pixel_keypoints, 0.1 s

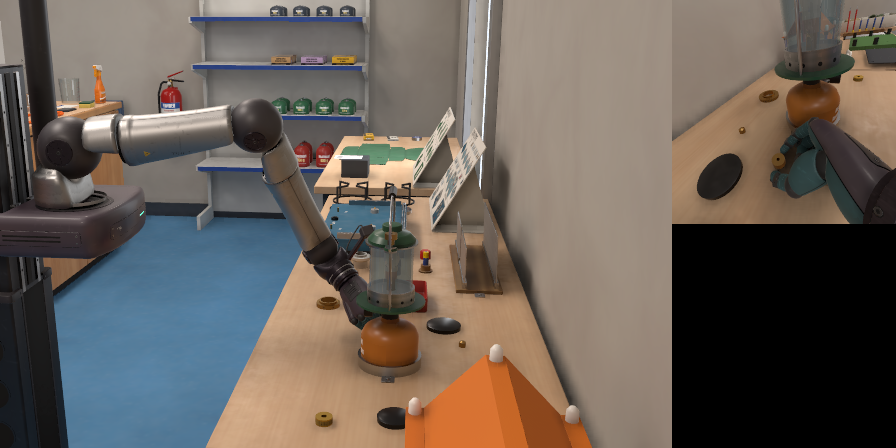R 127 211 1538, 71 68 21, 4 26 -96, 17, tips 15 24 124, 16 69 125, 6 44 66, -10 42 59, -22 41 53. Base. Camera 632, 0 -96 -27

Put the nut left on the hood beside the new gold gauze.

R508576495547628497549640493t500499500i499500500m500500507r500499504l500500503 B500500500
